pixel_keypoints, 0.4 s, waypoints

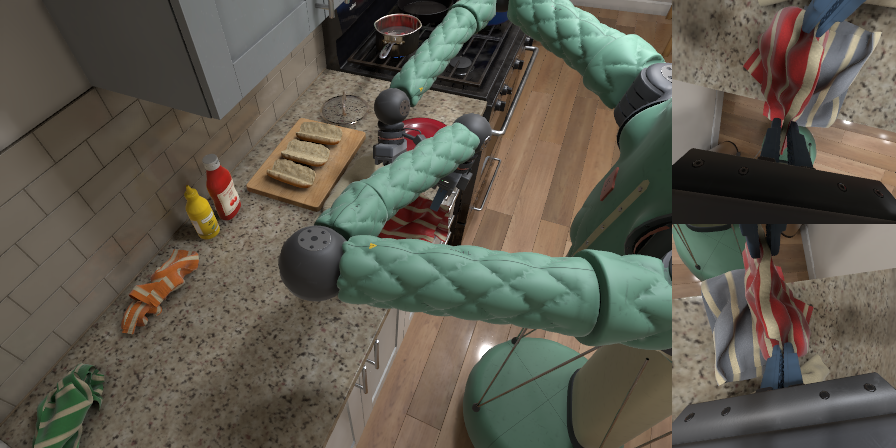R 144 -95 1146, 3 93 37, -46 34 -82, 3. L 254 -51 1096, -20 71 68, 47 -54 70, 11. Base. Camera 1366, -8 -64 -76

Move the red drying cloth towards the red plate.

R559376533559441528557444534 L620410534604462529601468534 B500500500
